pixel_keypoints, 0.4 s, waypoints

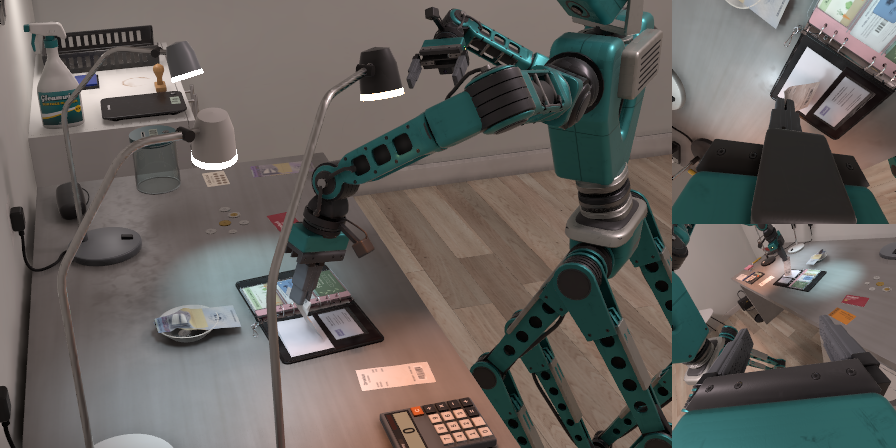R 215 -318 2118, -30 70 -65, -91 0 42, 94. L -58 117 1594, -28 90 34, 73 -3 68, 2. Camera 905, -3 -90 -44

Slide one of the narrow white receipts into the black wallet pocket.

R608236500 L464533499450629496442631498
